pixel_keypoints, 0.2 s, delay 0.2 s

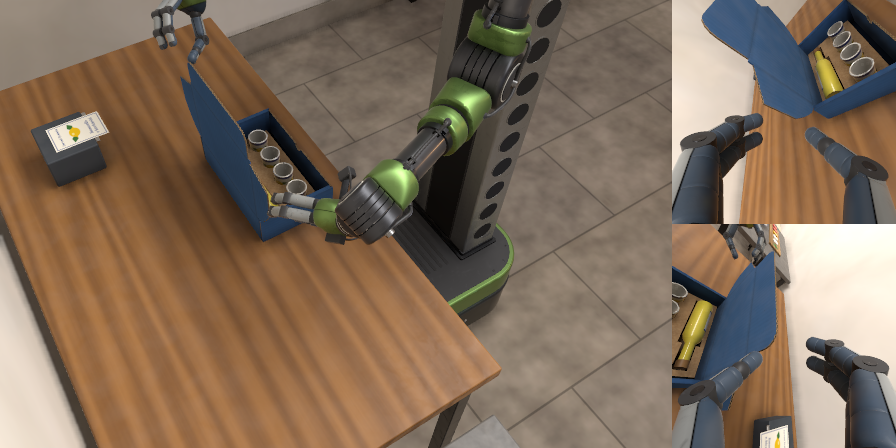R -290 -329 1244, -3 97 -26, -49 -24 -84, 47, tips 0 -32 145, 12 32 146, -12 32 146. L -82 -20 1155, -77 -9 64, 60 27 76, 46, tips 0 32 145, 12 -31 146, -12 -31 146. Base. Camera 1099, 1 -60 -80

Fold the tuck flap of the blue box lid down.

R351154500358250502331223498t500501500i500500500m500501500 L494490497455489498431487501i500500500m500500500 B500500500
